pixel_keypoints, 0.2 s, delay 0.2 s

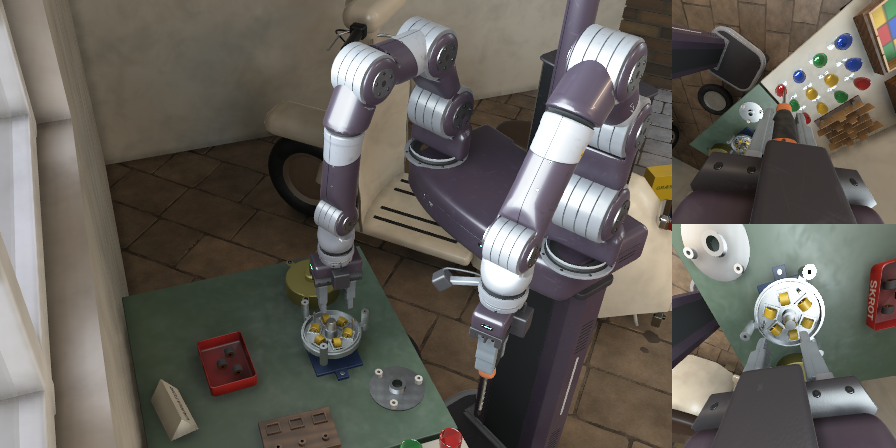R -1 158 1575, -1 77 63, -97 16 -20, 44. L 235 201 1191, 0 77 63, -51 54 -67, 30. Base. Camera 1246, 0 -77 -63

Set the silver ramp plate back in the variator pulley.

R537584462551650461518652467 L663612499647709502657683497 B500500500
